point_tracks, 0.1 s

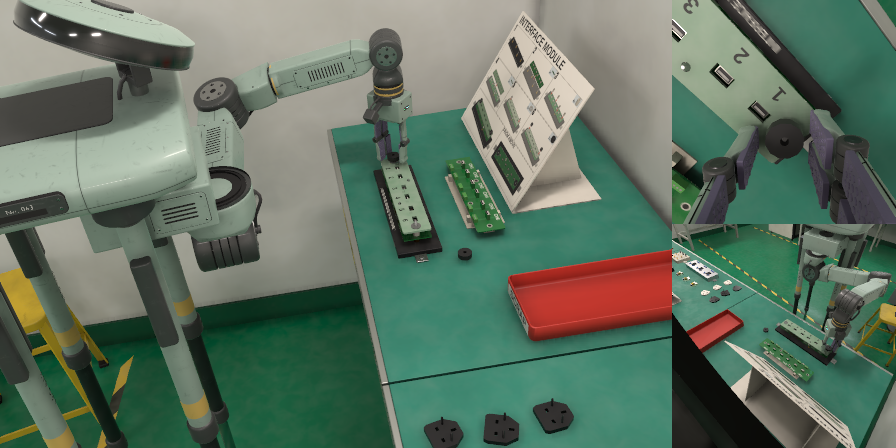R 129 -162 1652, 11 80 59, -79 -29 54, 38. Base. Camera 939, -11 -80 -59
0: (388.8, 103.2, 1.580)
1: (403.4, 153.9, 1.636)
2: (381.9, 147.9, 1.667)
base: (0.000, 0.000, 0.000)

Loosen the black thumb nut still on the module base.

0: (388.8, 103.6, 1.580)
1: (397.4, 155.0, 1.637)
2: (387.9, 147.7, 1.666)
